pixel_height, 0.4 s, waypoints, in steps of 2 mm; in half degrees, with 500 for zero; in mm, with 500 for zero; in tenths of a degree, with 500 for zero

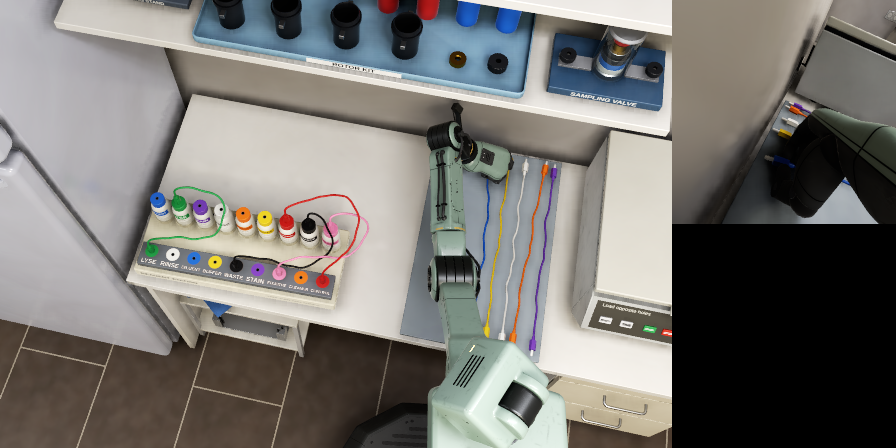R 366 1776 957, 6 97 24, 97 0 -26, 1, tips 23 40 127, 25 68 129, 8 52 87, -13 49 77. Base. Camera 2530, -2 91 41, 100 2 0

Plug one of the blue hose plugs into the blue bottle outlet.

R487165377500500500499t503523488i504480489m500500495r500500496 B500500500
